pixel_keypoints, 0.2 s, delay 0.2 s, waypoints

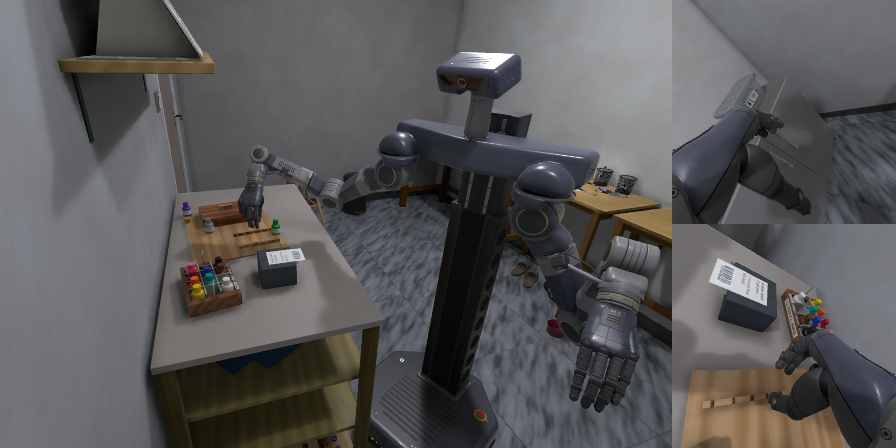R -284 -7 1300, -4 90 43, -12 42 -90, 32, tips 15 23 125, 24 70 126, 6 71 126, -10 40 66, -21 39 60. L 428 270 636, -15 95 28, 57 -15 81, 96, tips 15 12 123, 21 -106 124, 4 -106 125, -13 -107 122, -28 -104 102. Base. Camera 680, 3 -90 -44

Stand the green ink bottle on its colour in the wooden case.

R433438561435477561436487557t500500500i500500500m500500500r500500499l500499499 L765639500 B500499500
